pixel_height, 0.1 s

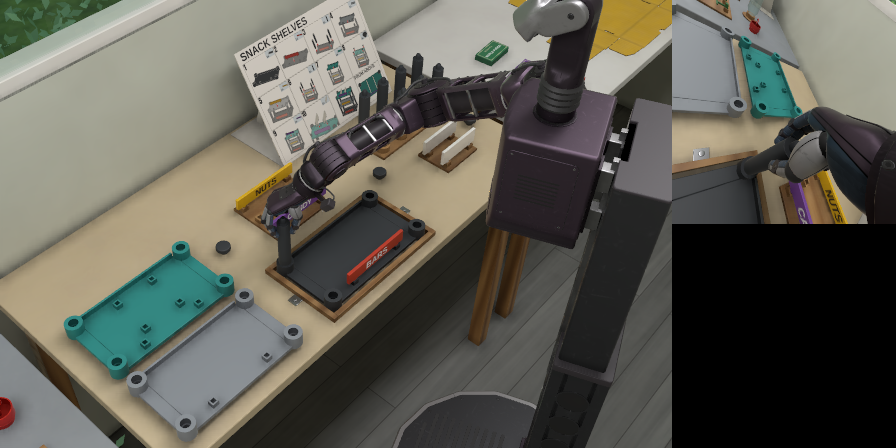R -99 1270 1234, 1 100 0, -100 1 -5, 20, tips 12 23 104, 21 54 105, 5 56 105, -8 36 47, -18 35 42. Base. Camera 1405, 0 71 70, 100 -1 0

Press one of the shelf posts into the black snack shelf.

R283228138500500500485t504529488i498486495m500484493r500500500l500500500 B500500500
